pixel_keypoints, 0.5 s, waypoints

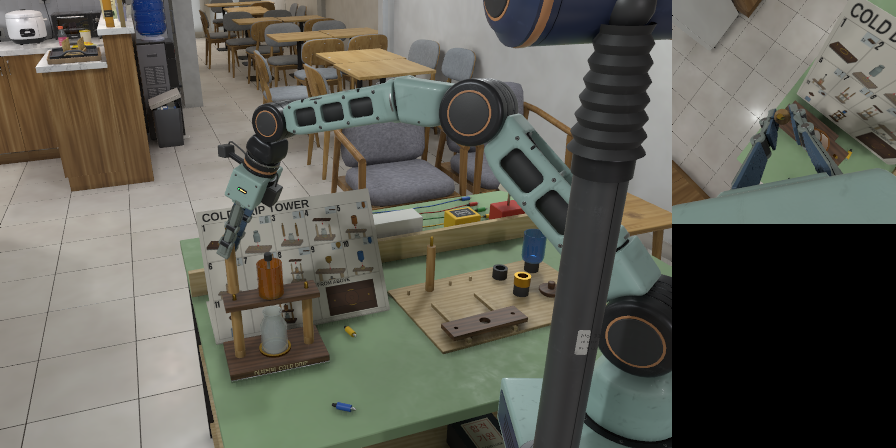R -207 39 1175, -38 77 51, 33 -40 85, 21. Base. Camera 805, -2 -91 -41

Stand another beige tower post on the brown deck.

R414466505391542508399532501 B500500500
